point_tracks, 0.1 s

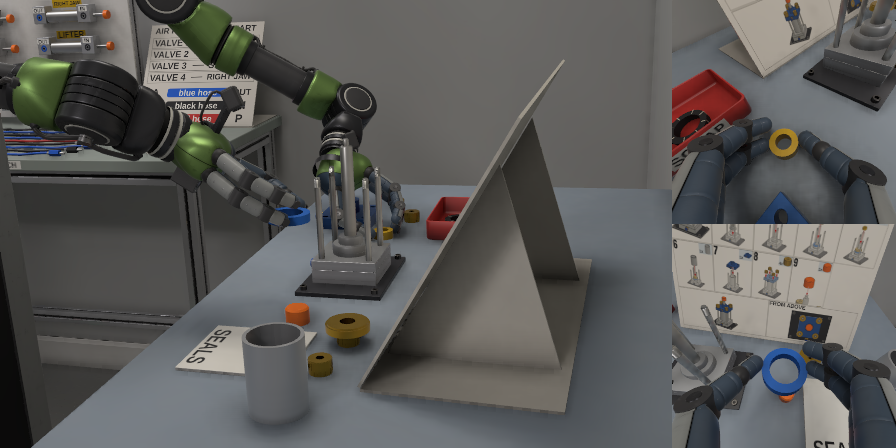R -55 -22 971, 85 52 -10, -19 11 -98, 41, tips 0 -30 146, 12 27 146, -12 29 147. L 67 2 1281, 48 72 -50, -88 37 -31, 27, tips 0 23 145, 12 -21 147, -12 -21 147. Base. Camera 387, -5 -96 -28
0: (198.3, 149.6, 0.984)
1: (292.6, 201.5, 1.001)
2: (279.6, 206.2, 0.941)
3: (0.000, -0.030, 0.146)
4: (0.012, 0.027, 0.146)
5: (-0.012, 0.029, 0.147)
10: (341.0, 169.3, 1.341)
11: (366.5, 230.0, 1.274)
12: (393.4, 218.5, 1.288)
13: (0.000, 0.023, 0.145)
14: (0.012, -0.021, 0.147)
15: (-0.012, -0.021, 0.147)
base: (0.000, 0.000, 0.000)

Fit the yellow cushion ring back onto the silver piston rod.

0: (221.6, 105.2, 1.017)
1: (312.1, 156.1, 1.034)
2: (301.8, 157.8, 0.977)
3: (0.000, -0.028, 0.145)
5: (-0.012, 0.026, 0.146)
10: (341.5, 170.5, 1.341)
11: (368.5, 231.0, 1.275)
12: (392.6, 220.6, 1.288)
13: (0.000, 0.019, 0.144)
14: (0.012, -0.018, 0.146)
15: (-0.012, -0.018, 0.146)
